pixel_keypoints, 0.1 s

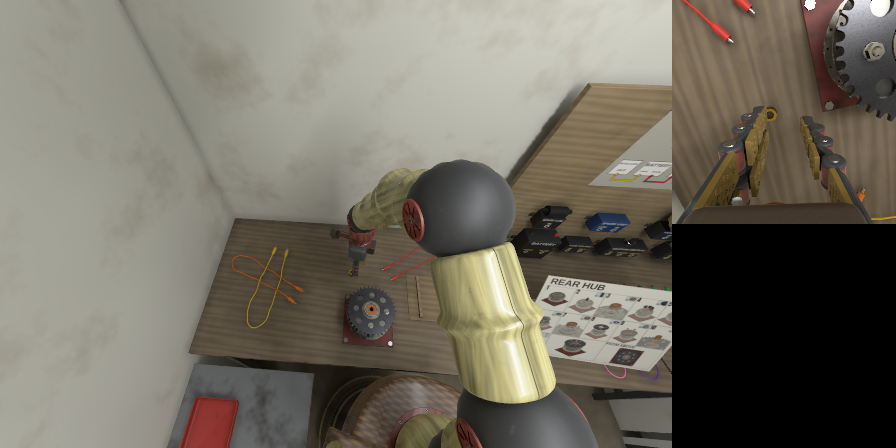R 72 145 934, 0 58 81, -28 78 -56, 35. Base. Camera 975, 0 -57 -82

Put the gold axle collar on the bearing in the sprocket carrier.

R518536554519551548514569550 B500500500
